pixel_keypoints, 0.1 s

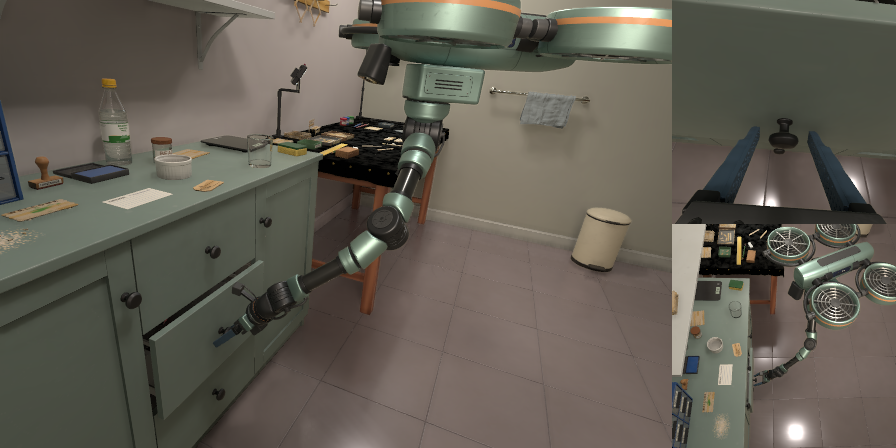R -297 301 1048, -69 52 51, 39 -32 86, 62. Camera 776, 8 -92 -38

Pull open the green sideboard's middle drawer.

R416637499386671516396657483
